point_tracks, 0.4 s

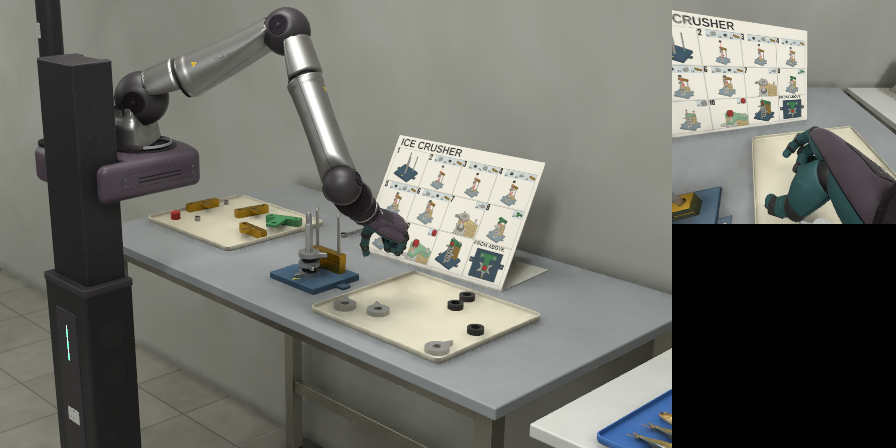R 102 56 2194, -10 71 69, 98 -5 19, 37, tips 16 10 124, 15 82 125, 6 43 74, -10 40 66, -21 39 59. Base. Camera 813, 0 -95 -30
0: (390.0, 208.7, 2.110)
1: (369.5, 250.1, 2.188)
2: (395.6, 248.6, 2.199)
3: (0.016, 0.010, 0.124)
4: (0.015, 0.082, 0.125)
5: (0.006, 0.043, 0.074)
6: (-0.010, 0.040, 0.066)
7: (-0.021, 0.039, 0.059)
base: (0.000, 0.000, 0.000)

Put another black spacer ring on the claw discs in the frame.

0: (442.6, 233.4, 2.066)
1: (422.7, 274.2, 2.148)
2: (449.8, 273.5, 2.152)
